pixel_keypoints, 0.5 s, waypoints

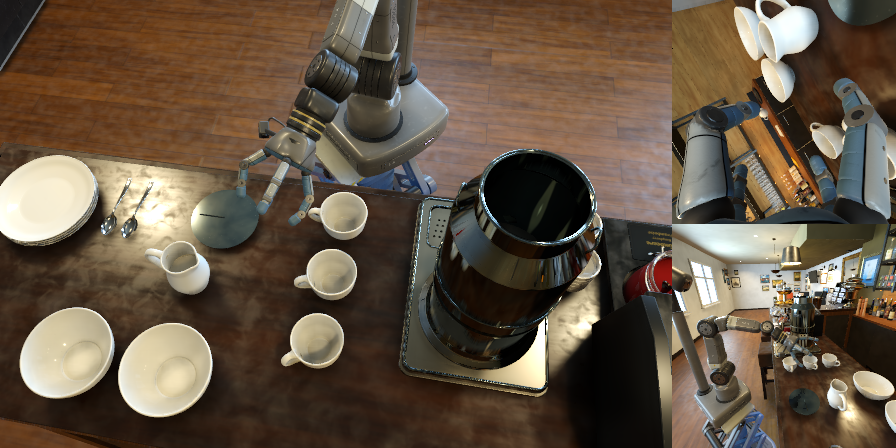R -114 -33 899, -47 88 6, 88 46 11, 79, tips 0 -41 123, 69 0 123, 0 52 123, -72 0 123. Camera 938, -4 -49 -87

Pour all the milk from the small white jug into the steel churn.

R426370510374454527425487514t500500500i500500500m500500500
